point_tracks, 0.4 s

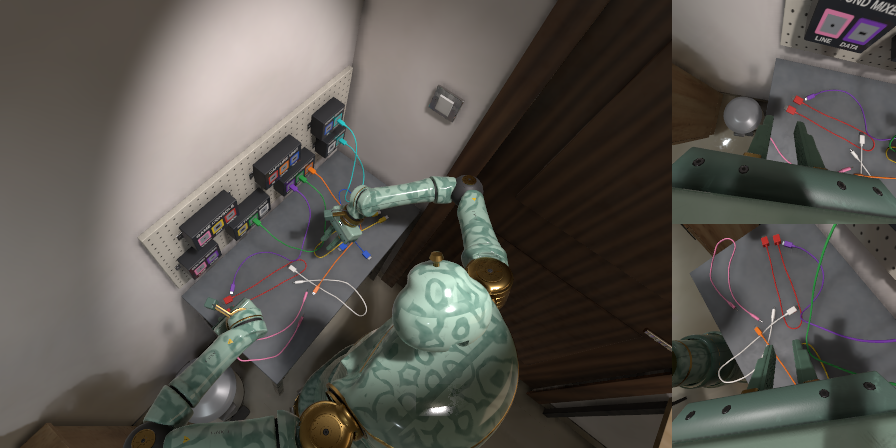R -26 57 1247, -53 59 61, -50 -80 34, 25. L -297 251 1090, -46 8 89, 66 -64 40, 30. Base. Camera 2103, 11 -45 -89
0: (347.6, 218.5, 1.174)
1: (330.3, 247.1, 1.240)
2: (323.3, 235.5, 1.255)
10: (237.5, 320.2, 0.984)
11: (233.9, 307.7, 1.100)
12: (220.0, 321.0, 1.080)
base: (0.000, 0.000, 0.000)

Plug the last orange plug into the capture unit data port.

0: (333.7, 242.7, 1.204)
1: (325.9, 273.6, 1.266)
2: (314.3, 266.1, 1.273)
10: (237.5, 320.2, 0.984)
11: (233.8, 307.7, 1.100)
12: (220.0, 321.0, 1.080)
